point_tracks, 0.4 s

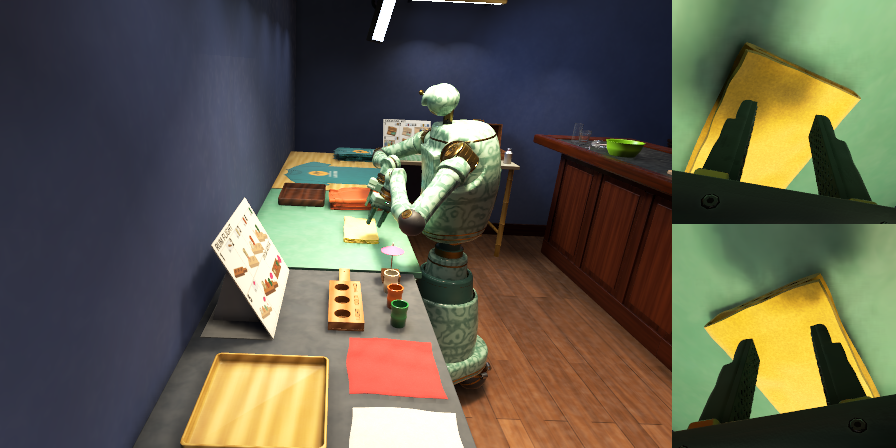R 166 -84 2073, -39 89 25, 89 43 -16, 40. L 157 -5 1842, -38 85 36, -90 -25 -37, 40. Base. Camera 691, 4 -94 -33
0: (381.5, 181.4, 2.042)
1: (365.0, 202.2, 2.077)
2: (376.5, 207.7, 2.068)
10: (385.5, 196.4, 1.798)
11: (366.8, 220.0, 1.831)
12: (379.4, 223.6, 1.853)
base: (0.000, 0.000, 0.000)

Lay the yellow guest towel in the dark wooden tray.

0: (376.7, 179.2, 2.051)
1: (361.8, 201.1, 2.086)
2: (373.6, 206.1, 2.060)
10: (381.0, 195.8, 1.785)
11: (363.8, 220.6, 1.821)
12: (376.3, 221.3, 1.855)
